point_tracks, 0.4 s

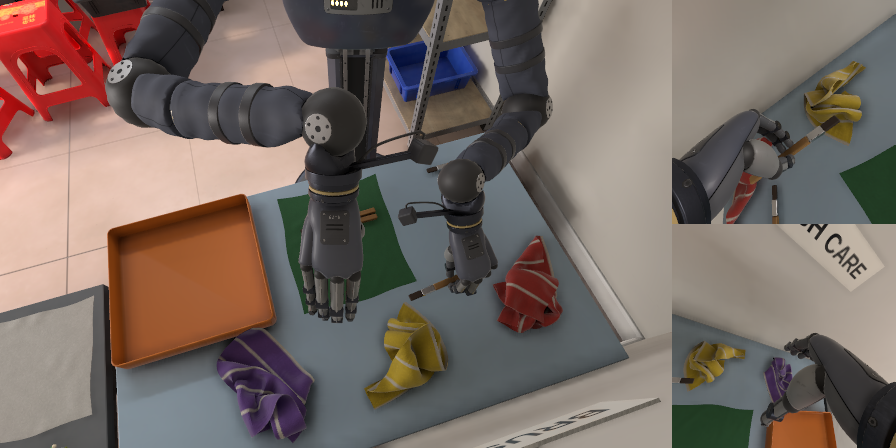R 15 70 552, 3 45 89, -3 89 -45, 96, tips 15 -12 123, 21 106 124, 4 106 125, -13 107 122, -28 104 102. L 233 108 771, 3 45 89, -33 -84 44, 8, tips 15 -35 124, 24 -59 125, 6 -57 126, -10 -42 56, -22 -41 51. Base. Camera 847, -3 -45 -89
0: (344.7, 237.0, 0.445)
1: (346.1, 235.2, 0.578)
2: (344.7, 313.0, 0.526)
3: (0.015, -0.012, 0.123)
4: (0.021, 0.106, 0.124)
5: (0.004, 0.106, 0.125)
6: (-0.013, 0.107, 0.122)
7: (-0.028, 0.104, 0.102)
10: (469.3, 254.8, 0.664)
11: (449.3, 271.3, 0.777)
12: (455.9, 284.1, 0.765)
13: (0.015, -0.035, 0.124)
14: (0.024, -0.059, 0.125)
15: (0.006, -0.057, 0.126)
16: (-0.010, -0.042, 0.056)
17: (-0.022, -0.041, 0.051)
base: (0.000, 0.000, 0.000)

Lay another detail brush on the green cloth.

0: (344.7, 236.8, 0.445)
1: (346.1, 235.1, 0.578)
2: (344.7, 312.9, 0.526)
10: (426.5, 229.0, 0.694)
11: (414.1, 250.1, 0.806)
12: (418.1, 258.6, 0.797)
13: (0.016, -0.048, 0.120)
14: (0.023, -0.053, 0.123)
15: (0.006, -0.050, 0.123)
16: (-0.011, -0.042, 0.056)
17: (-0.021, -0.041, 0.052)
